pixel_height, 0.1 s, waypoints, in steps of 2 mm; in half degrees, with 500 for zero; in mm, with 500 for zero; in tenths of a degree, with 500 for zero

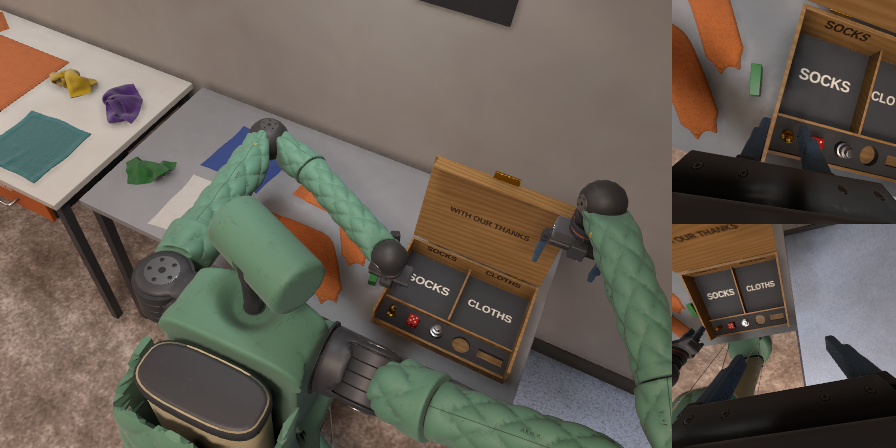R 537 1001 710, 0 100 0, 91 0 -42, 110. L 206 1319 874, 15 94 31, 91 -1 -41, 39. Base. Camera 2258, 3 78 63, 100 -4 0

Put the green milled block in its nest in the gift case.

R563264628500500500500 L385267468485493506503 B500500500
